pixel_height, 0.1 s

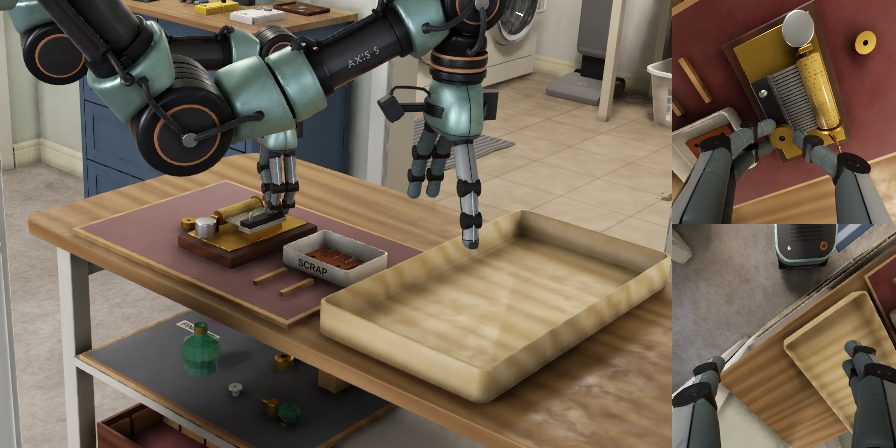R 138 436 1148, 0 100 0, -26 -1 96, 126, tips 0 -75 146, 12 74 147, -12 74 147. L -71 614 1622, 0 100 0, -38 -1 92, 17, tips 0 17 146, 12 -17 146, -12 -17 147. Base. Camera 693, 1 37 93, 100 -4 0

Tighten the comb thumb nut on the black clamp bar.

R445208257 L274200078500554500485t500489496i500507497m500509497 B500500500
